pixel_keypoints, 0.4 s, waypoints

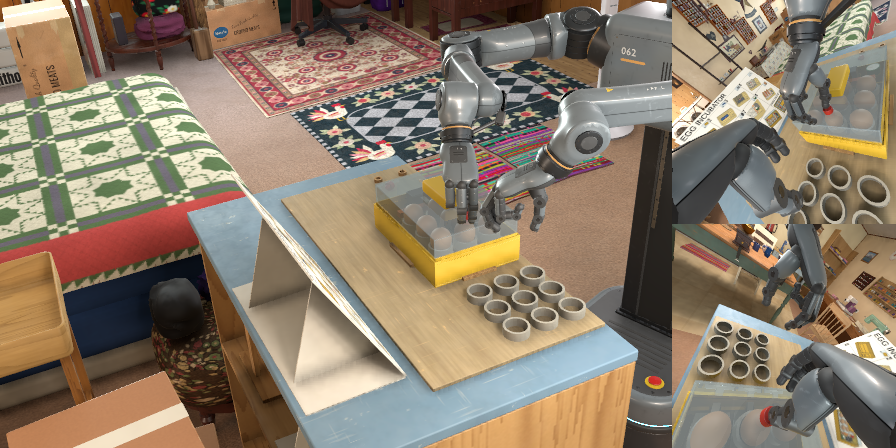R 261 -26 1508, 9 85 51, -11 52 -85, 30, tips 17 23 124, 26 70 125, 6 71 124, -13 41 66. L 326 -2 1376, 9 85 52, 96 6 -26, 51, tips 17 -13 124, 27 -80 124, 6 -80 125, -13 -40 67. Base. Camera 1704, -9 -85 -51

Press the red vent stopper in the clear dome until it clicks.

R628379491628451493629472489t500501499i500500500m500500500r500500500 L679409501695498501658496500t500500500i500500500r500500500
